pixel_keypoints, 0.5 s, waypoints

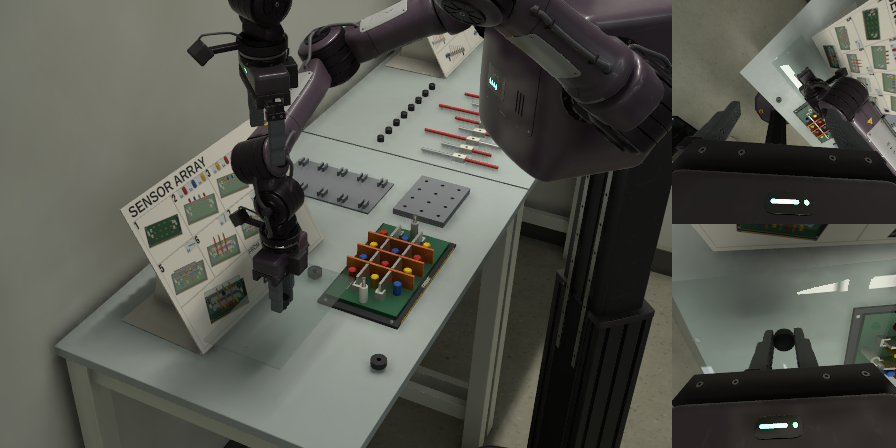R -95 134 1606, -1 83 56, 46 -49 74, 25. L -99 -125 1302, 0 83 56, -30 -54 79, 110. Base. Camera 1967, 0 -83 -56

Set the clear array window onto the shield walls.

R480473554478559558483550546 L427252501420338501441400501 B500500500
